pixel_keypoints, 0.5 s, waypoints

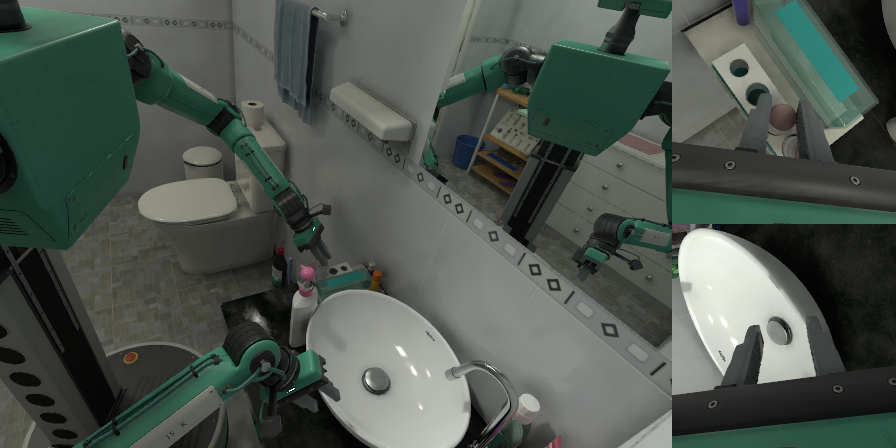R -24 331 676, 52 64 56, -84 50 20, 40. L -33 107 1101, 49 80 35, -29 53 -80, 23. Base. Camera 852, 13 -79 -60

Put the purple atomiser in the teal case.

R449721500 L468509508485563503490547511 B500500500
